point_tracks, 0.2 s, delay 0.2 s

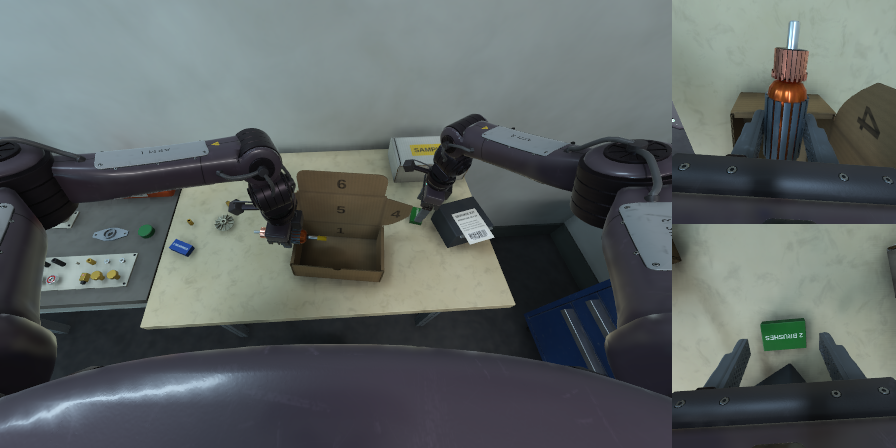R 254 -50 816, -10 50 86, 26 -82 51, 74. L -118 29 687, 1 43 90, 11 -90 43, 39. Base. Head 0 58. Camera 1503, 0 -52 -85
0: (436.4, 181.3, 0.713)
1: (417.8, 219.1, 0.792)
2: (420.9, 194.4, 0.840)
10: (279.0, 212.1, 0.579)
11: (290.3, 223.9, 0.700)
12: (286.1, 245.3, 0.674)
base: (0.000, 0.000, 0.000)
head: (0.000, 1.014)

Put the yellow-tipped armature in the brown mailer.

0: (436.9, 181.4, 0.713)
1: (418.2, 219.1, 0.792)
2: (421.3, 194.5, 0.840)
10: (328.5, 210.5, 0.590)
11: (330.6, 228.3, 0.703)
12: (329.9, 235.5, 0.695)
head: (-0.002, 1.013)
